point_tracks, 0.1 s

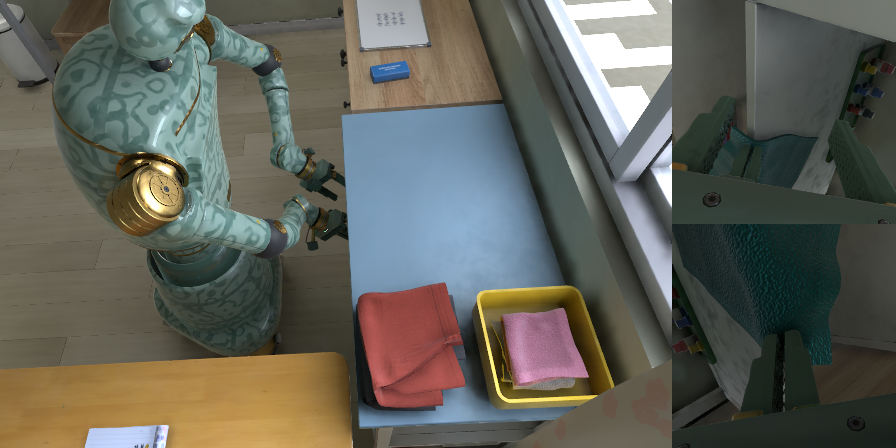R 61 43 1411, 82 40 41, -56 40 72, 4. L 17 -100 1415, 78 46 43, 60 -34 -72, 72. Base. Camera 1695, -6 -55 -83
0: (322.6, 221.0, 1.362)
1: (357.2, 235.3, 1.403)
2: (352.5, 238.3, 1.420)
10: (309.4, 170.8, 1.363)
11: (349.8, 184.5, 1.382)
12: (331.6, 196.2, 1.448)
base: (0.000, 0.000, 0.000)

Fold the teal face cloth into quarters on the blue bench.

0: (323.9, 219.6, 1.349)
1: (358.5, 234.4, 1.392)
2: (353.1, 237.7, 1.411)
10: (309.4, 170.9, 1.363)
11: (349.8, 184.6, 1.382)
12: (331.6, 196.3, 1.448)
